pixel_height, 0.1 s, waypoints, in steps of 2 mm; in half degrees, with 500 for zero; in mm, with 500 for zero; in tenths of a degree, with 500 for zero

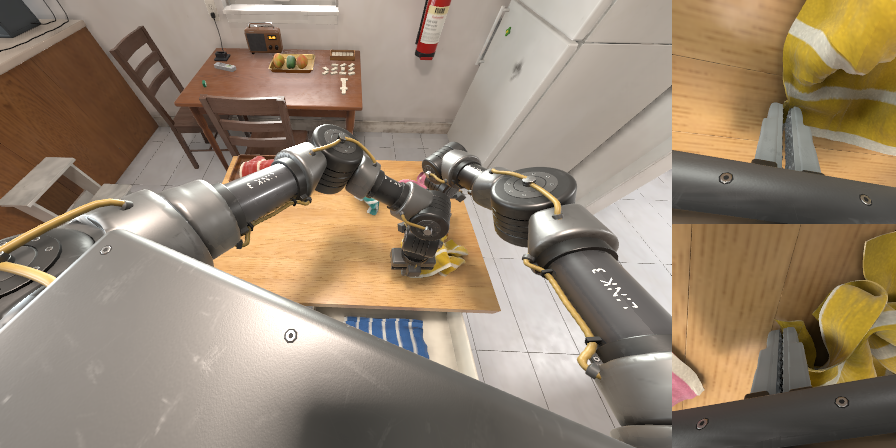R 306 666 407, 5 99 -10, 46 -11 -88, 2. L 218 667 250, 10 100 0, 99 -10 -4, 5. Base. Camera 1520, 0 84 54, 100 0 0

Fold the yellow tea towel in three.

R423229425499500500498 L407271426500500496495 B500500500
